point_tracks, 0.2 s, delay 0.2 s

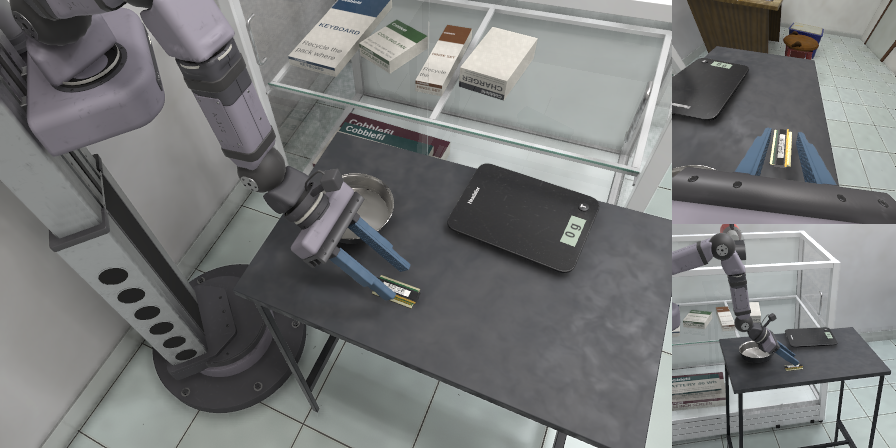R 92 88 850, 74 62 26, -47 75 -47, 46. Camera 787, -13 -58 -80
0: (337.1, 231.4, 0.819)
1: (400.7, 261.3, 0.865)
2: (383.5, 294.3, 0.834)

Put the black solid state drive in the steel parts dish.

0: (338.0, 234.3, 0.825)
1: (398.5, 268.6, 0.867)
2: (386.6, 291.5, 0.845)
